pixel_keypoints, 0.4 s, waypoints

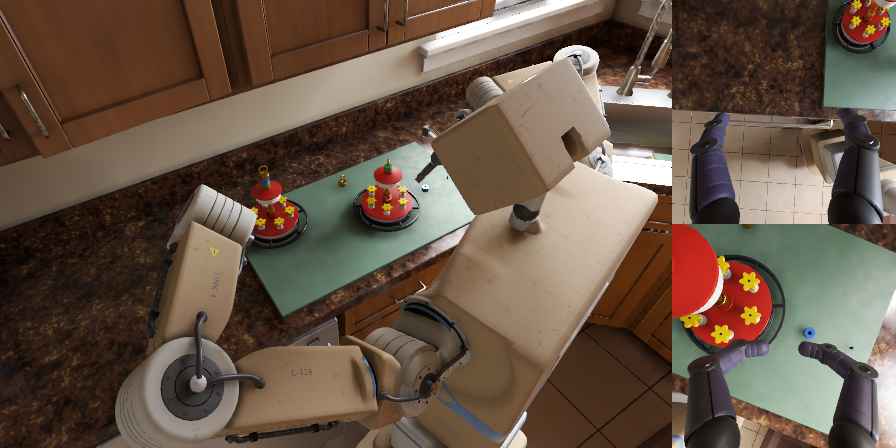R 255 -143 1267, -32 44 84, 64 -56 53, 30, tips 0 -24 130, 0 23 130. L -237 101 798, -24 36 90, 81 -44 39, 126, tips 0 75 146, 0 -74 147. Base. Camera 917, -4 -71 -70

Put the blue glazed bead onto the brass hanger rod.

R608407579582446571591431574t500500500i500500499 L367553500405553500331612500
